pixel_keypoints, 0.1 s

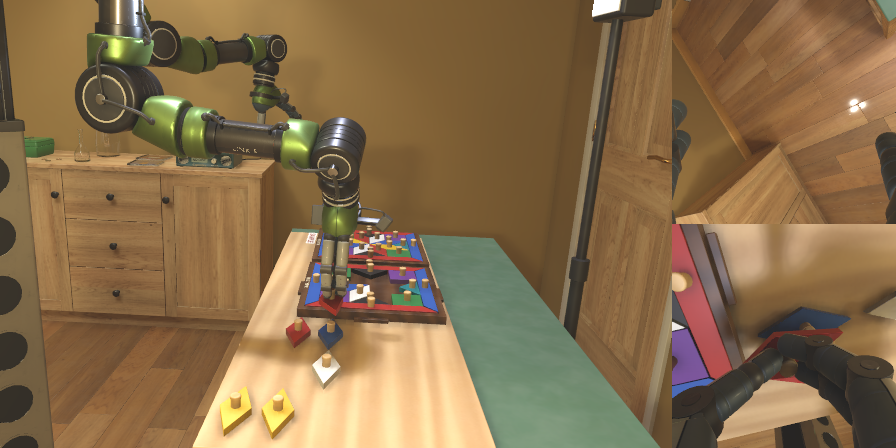R -1 103 942, -6 99 14, -13 13 -98, 1, tips 0 -9 146, 12 4 145, -12 14 148. L -159 -261 1645, 30 77 56, -63 60 -49, 126, tips 0 75 145, 12 -74 147, -12 -74 147. Base. Camera 427, 4 -97 -25

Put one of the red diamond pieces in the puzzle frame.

R528473559525574555524577561t500505498i500500499m500492497 L429307500427383500461344500 B500500500
